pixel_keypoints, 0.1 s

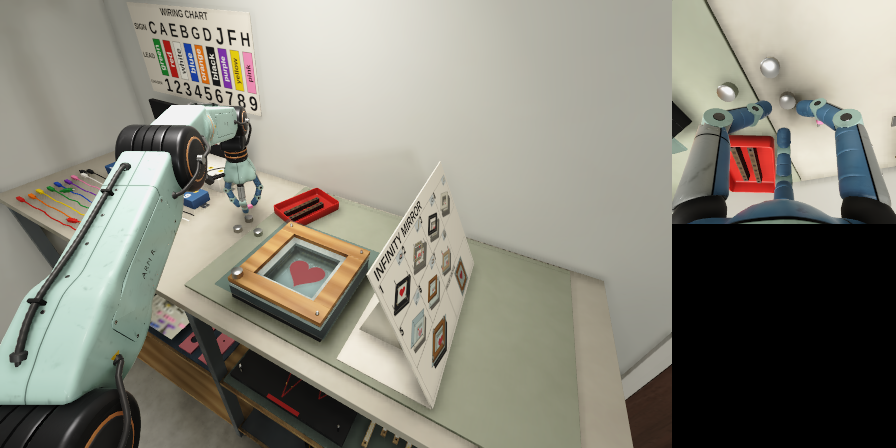R -271 -59 949, -2 80 60, -20 -59 78, 34, tips 0 -25 146, 22 12 146, -22 12 146. Base. Camera 1445, 3 -79 -61

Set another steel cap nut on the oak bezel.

R404423517412483515410467519i500500500m500501500 B500500500
